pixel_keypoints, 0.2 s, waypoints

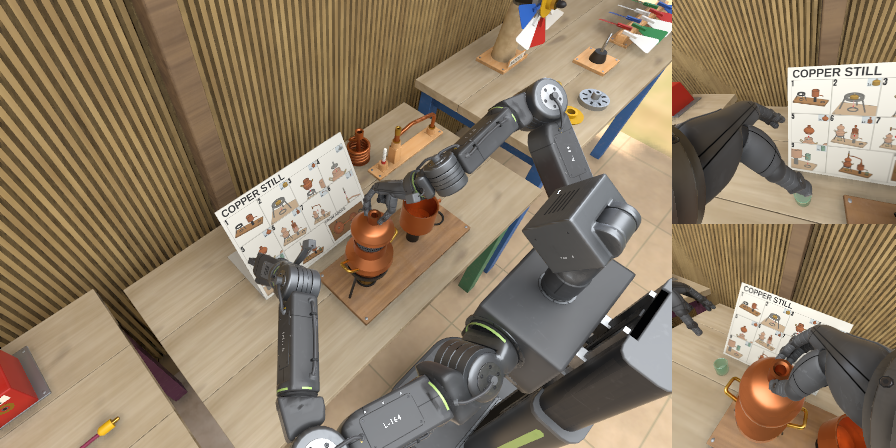R 88 -20 978, -32 76 56, -68 -60 42, 23, tips 11 20 104, 19 55 105, 4 56 105, -9 36 47, -18 35 43. L -133 91 983, 16 7 98, 96 23 -17, 81, tips 12 10 103, 20 -88 105, 5 -89 105, -8 -34 56, -18 -33 50. Base. Camera 1099, 0 -57 -82

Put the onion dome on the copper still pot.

R556427506541496510531485503t502520494i499491497m500490496r500500500l501498500 L425558500461564501424549499t500501500i500500500m500499500r500500498l500500500 B500500500
